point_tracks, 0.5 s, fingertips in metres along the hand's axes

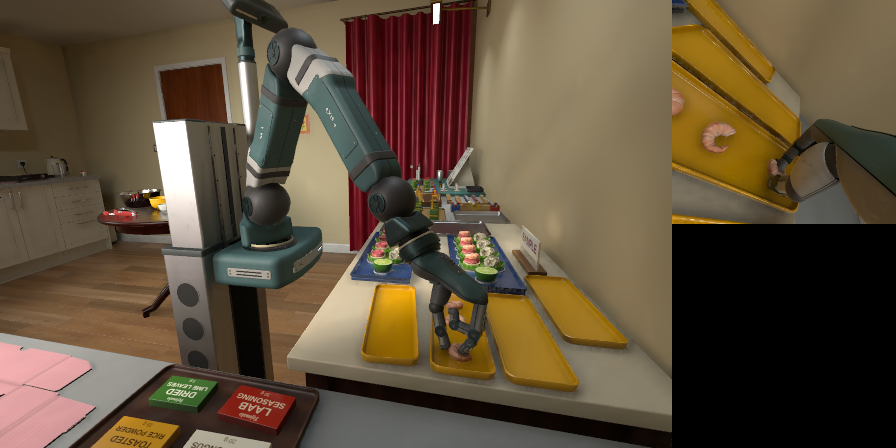R 177 179 494, -7 99 8, 83 10 -55, 3, tips 15 35 124, 16 61 125, 7 44 69. Base. Camera 314, -4 -97 -23
0: (461.4, 263.6, 0.485)
1: (445.6, 340.2, 0.501)
2: (461.3, 344.8, 0.488)
3 thumb: (0.015, 0.035, 0.124)
4 index: (0.016, 0.061, 0.125)
5 middle: (0.007, 0.044, 0.069)
base: (0.000, 0.000, 0.000)

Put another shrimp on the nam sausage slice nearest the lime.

0: (455.3, 260.5, 0.521)
1: (445.7, 338.4, 0.506)
2: (459.9, 340.4, 0.500)
3 thumb: (0.015, 0.037, 0.124)
4 index: (0.016, 0.058, 0.125)
